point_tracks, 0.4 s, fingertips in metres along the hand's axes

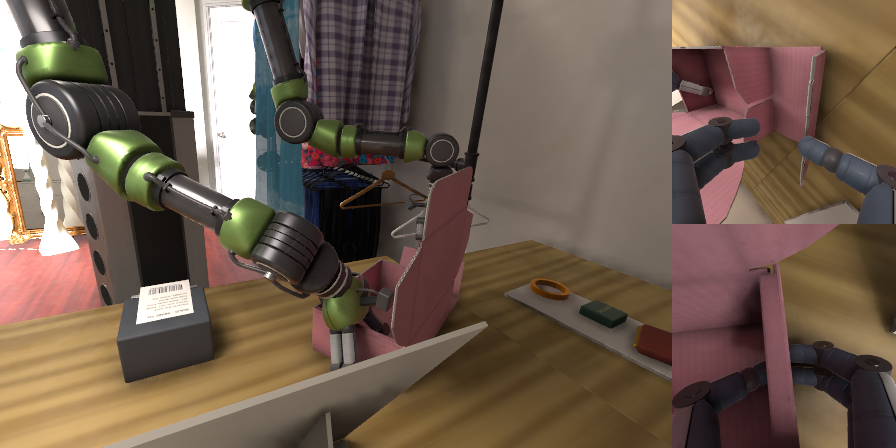R 57 224 489, 35 94 1, -58 23 -78, 4, tips 0 -10 128, 12 11 130, -12 11 131. L 212 64 739, -28 92 -27, 50 38 77, 33, tips 0 21 125, 12 -29 131, -12 -29 131. Base. Camera 1174, 4 -95 -32
0: (344.8, 298.2, 0.487)
1: (377.0, 368.9, 0.498)
2: (369.2, 378.2, 0.479)
3 thumb: (0.000, -0.010, 0.128)
4 index: (0.012, 0.011, 0.130)
5 middle: (-0.012, 0.011, 0.131)
10: (439.6, 203.1, 0.772)
11: (432.4, 254.9, 0.760)
12: (425.8, 247.5, 0.719)
13 thumb: (0.000, 0.021, 0.125)
14 index: (0.012, -0.029, 0.131)
15 middle: (-0.012, -0.029, 0.131)
base: (0.000, 0.000, 0.000)

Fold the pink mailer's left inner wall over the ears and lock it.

0: (342.4, 303.0, 0.491)
1: (376.0, 373.5, 0.499)
2: (369.4, 381.5, 0.483)
3 thumb: (0.000, 0.002, 0.120)
4 index: (0.012, 0.000, 0.125)
5 middle: (-0.012, 0.000, 0.125)
10: (433.5, 215.3, 0.753)
11: (423.4, 268.0, 0.727)
12: (416.0, 255.1, 0.683)
13 thumb: (0.000, 0.030, 0.131)
14 index: (0.012, -0.029, 0.130)
15 middle: (-0.012, -0.029, 0.130)
base: (0.000, 0.000, 0.001)
